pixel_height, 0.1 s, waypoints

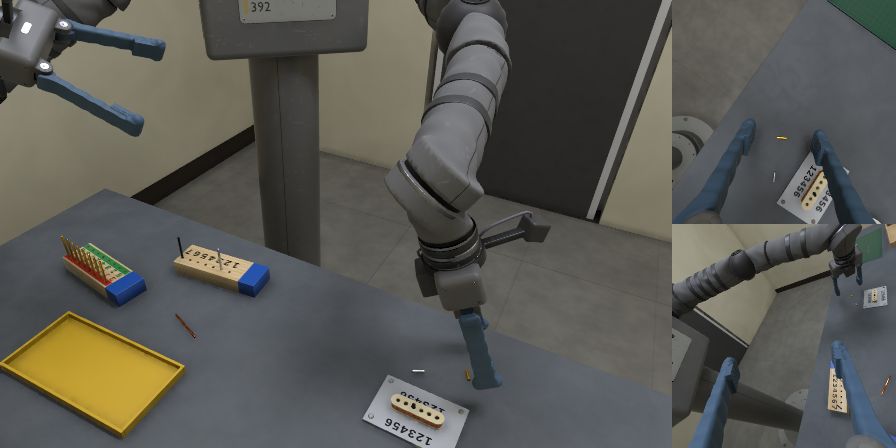R -250 234 654, 89 43 18, -1 40 -92, 124. L 186 492 437, 34 94 -2, -7 0 -100, 77. Camera 548, 1 57 82, 100 -1 0

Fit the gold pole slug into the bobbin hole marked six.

L478349052500500500500
